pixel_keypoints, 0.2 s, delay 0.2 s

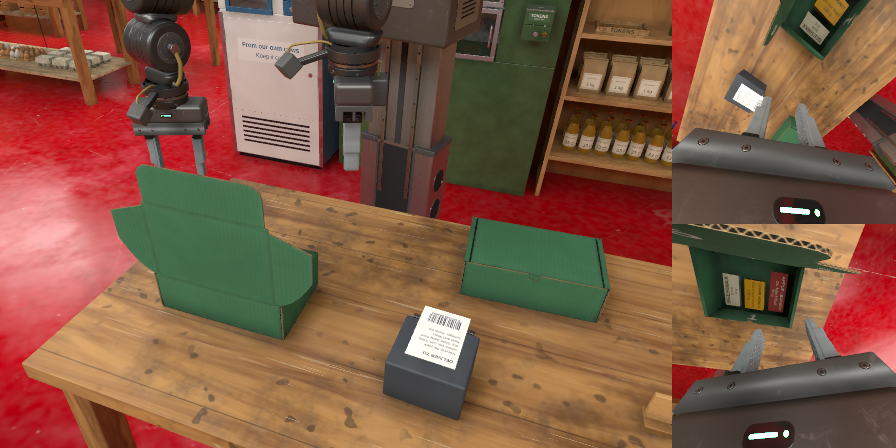R -262 -92 866, 0 83 56, -100 2 -3, 57. L 21 -99 726, -1 82 57, -2 -57 82, 35. Base. Camera 665, 1 -83 -56

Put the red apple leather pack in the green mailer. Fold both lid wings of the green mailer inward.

R289324460322419481290437448 L464360498474460499462491502 B500500500
